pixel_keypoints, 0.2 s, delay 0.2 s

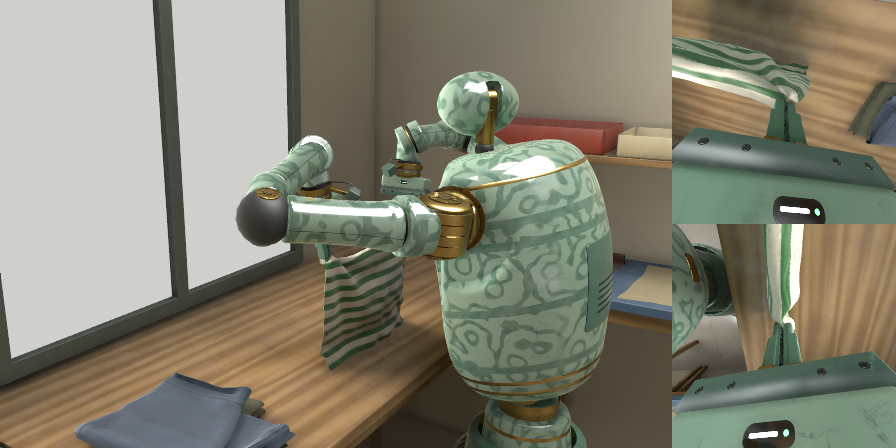R 157 6 1716, -11 99 9, -91 -14 39, 2. L -23 59 1499, 13 92 38, -60 38 -70, 3. Base. Camera 685, -1 -97 -25

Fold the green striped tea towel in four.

R551455522548528526543526524 L464491532466573528475564531
